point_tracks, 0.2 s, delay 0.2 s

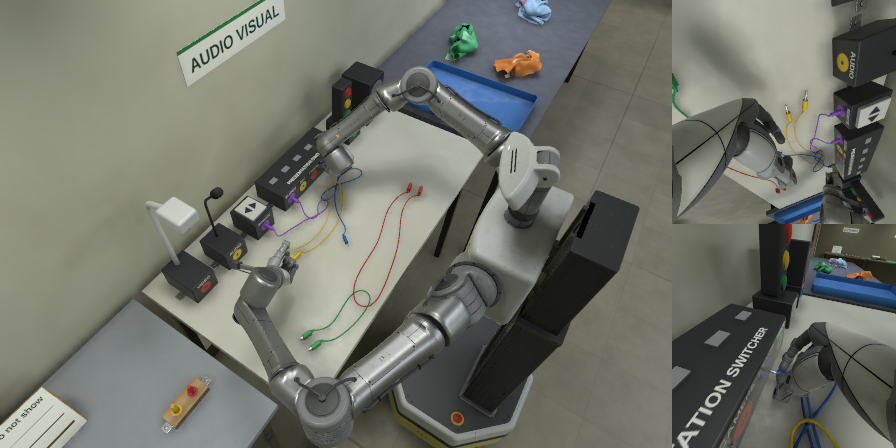R -18 -211 1637, -38 33 86, 57 -65 50, 0, tips 18 41 123, 22 60 124, 7 49 67, -11 47 59. L -137 72 1270, 28 -71 64, 2 -67 -74, 11, tips 17 -31 122, 18 -71 123, 7 -47 80, -11 -44 71. Base. Camera 1206, 0 -61 -79
0: (343.0, 150.5, 1.533)
1: (328.4, 167.4, 1.632)
2: (331.5, 164.2, 1.642)
3: (0.018, 0.041, 0.123)
4: (0.022, 0.060, 0.124)
5: (0.007, 0.049, 0.067)
6: (-0.011, 0.047, 0.059)
10: (271.3, 281.5, 1.193)
11: (286.7, 244.7, 1.258)
12: (287.4, 251.5, 1.282)
13: (0.017, -0.031, 0.122)
14: (0.018, -0.071, 0.123)
15: (0.007, -0.047, 0.080)
16: (-0.011, -0.044, 0.071)
base: (0.000, 0.000, 0.000)

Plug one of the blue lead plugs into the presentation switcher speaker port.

0: (340.9, 149.3, 1.535)
1: (326.7, 166.7, 1.634)
2: (329.8, 163.5, 1.644)
3: (0.021, 0.059, 0.114)
4: (0.023, 0.044, 0.114)
6: (-0.011, 0.046, 0.060)
10: (271.3, 281.5, 1.193)
11: (286.7, 244.7, 1.258)
12: (287.4, 251.6, 1.282)
14: (0.018, -0.069, 0.123)
